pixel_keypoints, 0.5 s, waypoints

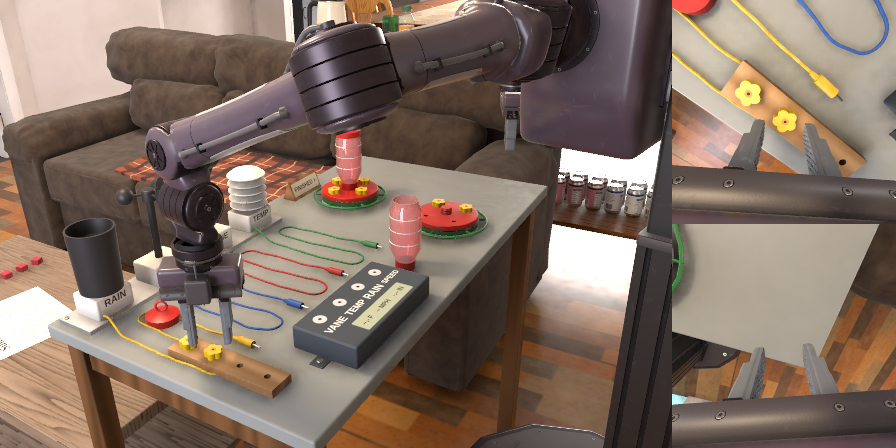R 396 -187 1477, 4 91 41, 17 -41 89, 38. L -182 161 938, 4 91 41, 100 -5 2, 39. Base. Camera 577, -4 -91 -41

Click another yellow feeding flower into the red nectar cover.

R675298500 L366552503395660503355663503 B500500500
